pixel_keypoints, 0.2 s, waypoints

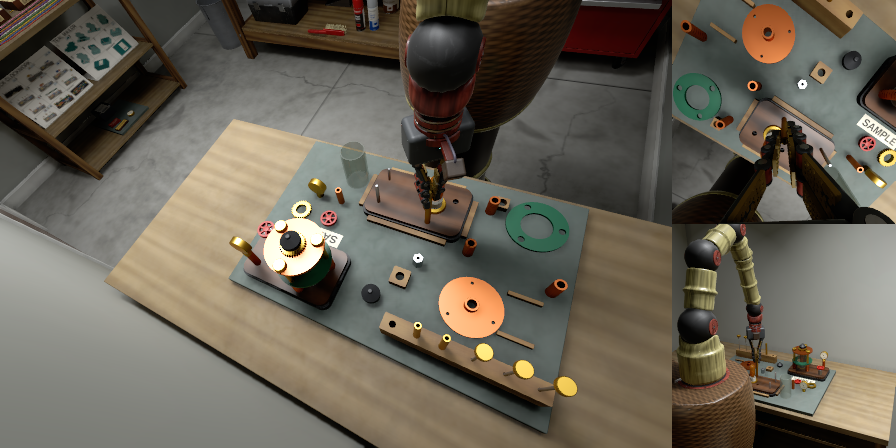R 175 -58 598, 19 48 85, -97 24 8, 8. Base. Camera 668, -19 -49 -85

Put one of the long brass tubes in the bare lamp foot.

R598389512598452511588456510 B500501500
